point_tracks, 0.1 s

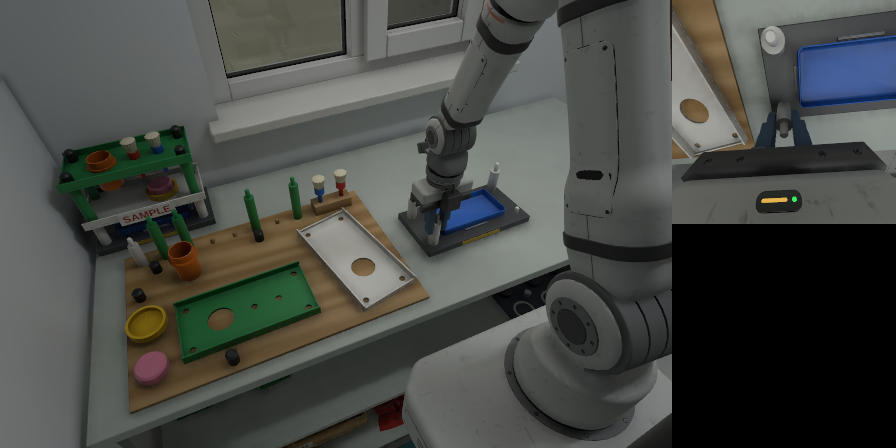R 212 4 859, 5 73 68, 93 -28 23, 21. Base. Camera 674, -5 -72 -69
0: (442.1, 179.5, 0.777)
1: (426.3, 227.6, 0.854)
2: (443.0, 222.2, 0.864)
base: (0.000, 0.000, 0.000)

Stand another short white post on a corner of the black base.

0: (442.0, 179.6, 0.777)
1: (424.0, 228.4, 0.853)
2: (445.2, 221.5, 0.865)
